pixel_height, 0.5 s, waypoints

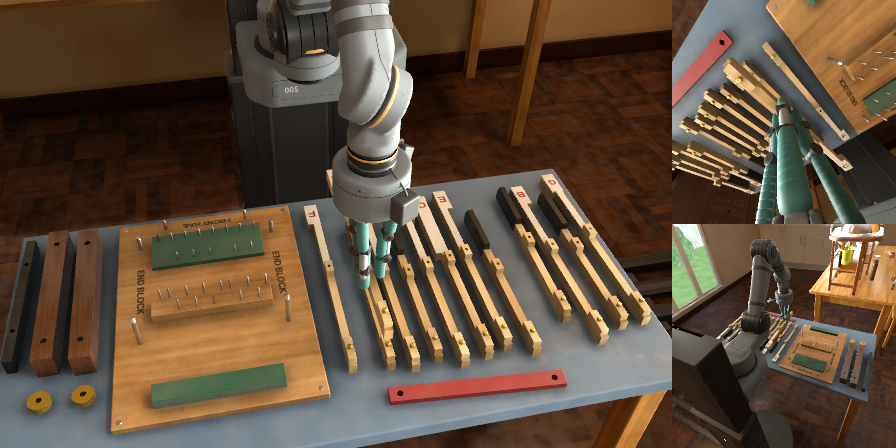R 43 726 693, 0 100 0, -98 0 -20, 20. Base. Camera 840, 0 67 74, 100 0 0

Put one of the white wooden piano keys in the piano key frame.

R285286111500500501493
